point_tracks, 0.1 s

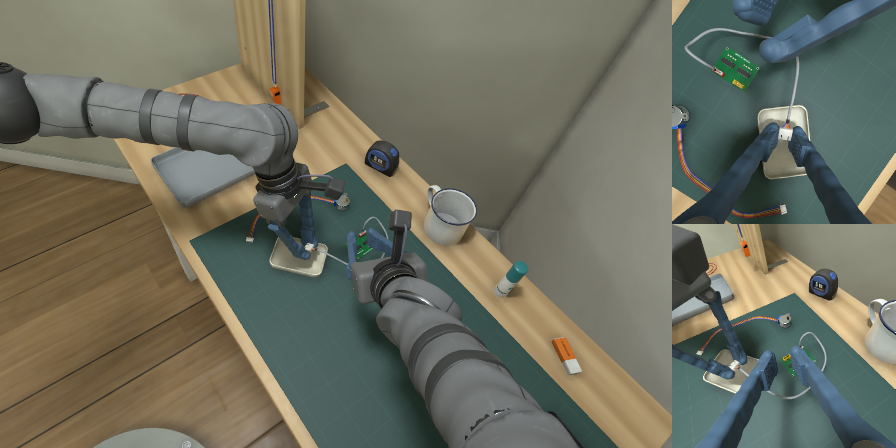R 46 29 738, -21 -34 92, 97 -16 16, 18. L -57 41 789, 19 67 72, -47 70 -54, 13. Camera 1496, 7 -58 -81
0: (383.6, 270.7, 0.627)
1: (351.1, 241.9, 0.735)
2: (372.5, 238.1, 0.741)
10: (286.2, 198.4, 0.703)
11: (299.2, 251.8, 0.780)
12: (308.3, 238.6, 0.798)

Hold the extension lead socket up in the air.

0: (383.8, 263.6, 0.626)
1: (345.7, 241.0, 0.732)
2: (366.3, 234.8, 0.740)
10: (286.1, 198.4, 0.703)
11: (299.8, 250.8, 0.781)
12: (307.7, 239.5, 0.797)
